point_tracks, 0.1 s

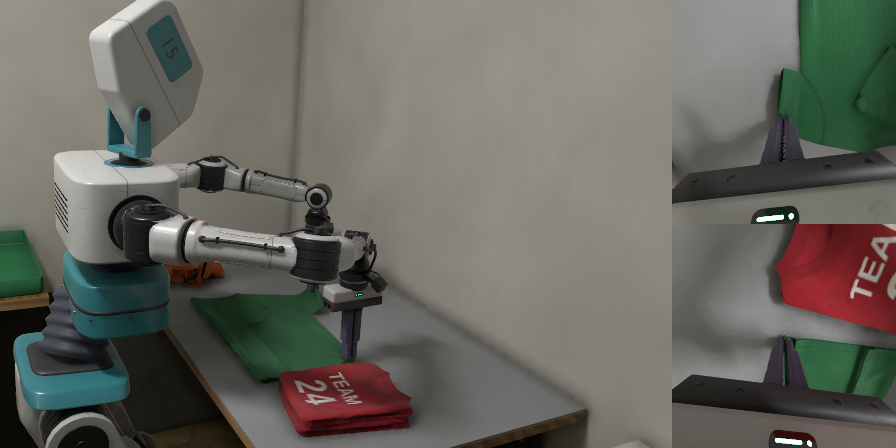R 30 294 1576, -6 96 27, -87 9 -49, 5. L -64 174 1908, -7 96 27, -87 7 -49, 3. Base. Camera 725, 8 -96 -27
0: (351.4, 303.0, 1.543)
1: (352.7, 350.9, 1.582)
2: (343.4, 352.8, 1.570)
10: (314.8, 244.6, 1.875)
11: (308.2, 286.4, 1.902)
12: (315.7, 285.4, 1.913)
base: (0.000, 0.000, 0.000)

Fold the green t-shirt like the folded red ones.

0: (349.5, 300.0, 1.538)
1: (351.7, 347.9, 1.577)
2: (342.0, 350.0, 1.565)
10: (312.4, 238.3, 1.867)
11: (306.2, 280.3, 1.894)
12: (312.7, 279.5, 1.904)
